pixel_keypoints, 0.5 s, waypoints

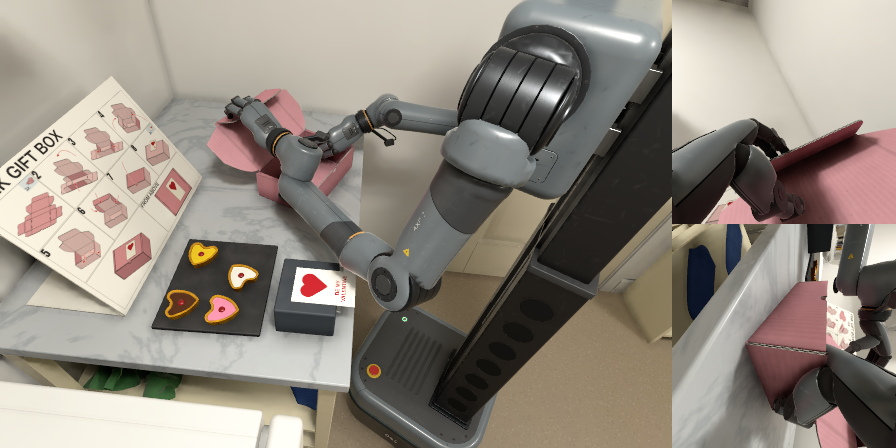R -41 -217 1078, -67 10 74, -57 57 -59, 5, tips 16 37 123, 24 57 123, 6 59 124, -14 60 121. L -211 -249 902, -53 -10 84, 47 79 40, 55, tips 16 -8 123, 27 -80 125, 6 -80 124, -16 -80 121. Base. Camera 646, 6 -70 -71

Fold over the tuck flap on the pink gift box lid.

R513380513485391507482394512t503522491i499491496m500495498r500496498 L446313441437356451416309451t501503500i501491500m500491501r499489500 B500500500
